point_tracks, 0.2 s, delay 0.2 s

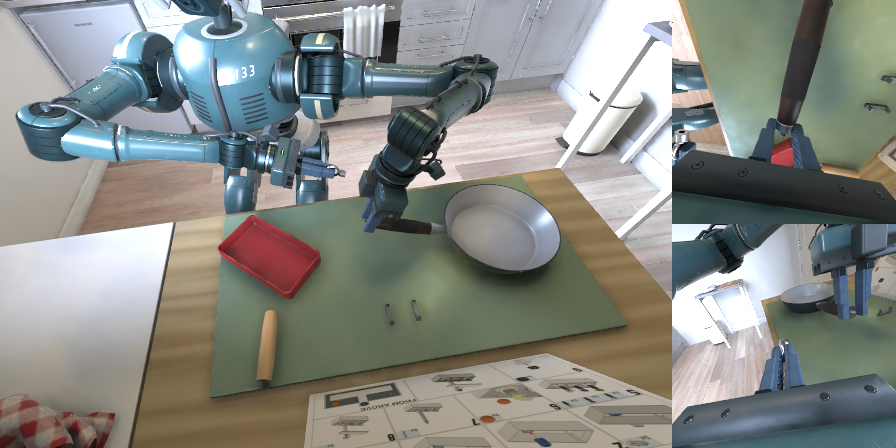R -15 -117 710, 97 18 15, -5 78 -62, 5. L 65 -7 631, -23 60 76, 3 79 -61, 23. Base. Camera 1415, -4 -61 -79
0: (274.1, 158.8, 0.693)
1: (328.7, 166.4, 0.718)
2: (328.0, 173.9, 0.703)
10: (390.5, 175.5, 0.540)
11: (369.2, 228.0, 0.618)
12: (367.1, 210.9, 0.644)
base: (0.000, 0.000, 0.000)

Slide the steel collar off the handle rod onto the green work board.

0: (274.1, 158.7, 0.693)
1: (328.6, 166.9, 0.717)
2: (328.0, 173.2, 0.704)
10: (377.4, 173.5, 0.535)
11: (357.2, 222.0, 0.620)
12: (356.5, 214.0, 0.632)
